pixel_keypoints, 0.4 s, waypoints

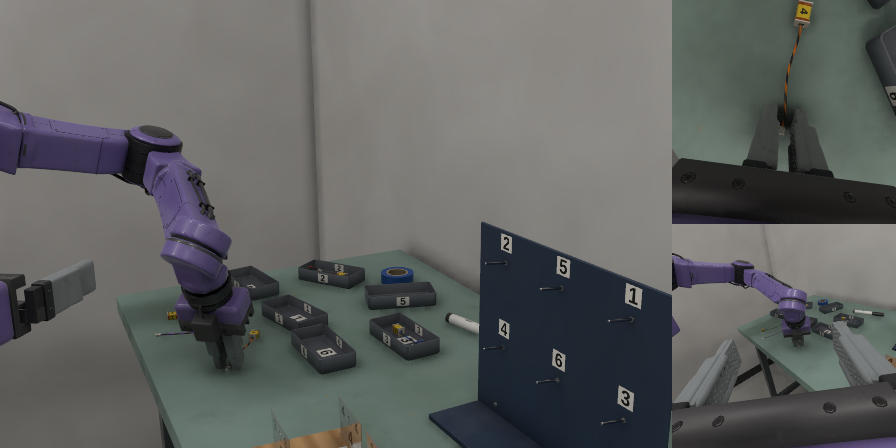R -277 48 707, 23 -20 95, 97 1 -24, 94. L -158 197 1145, 12 79 60, 97 4 -25, 16. Camera 510, -3 -96 -27

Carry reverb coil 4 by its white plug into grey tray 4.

R121640500 L376596503400686505388684501
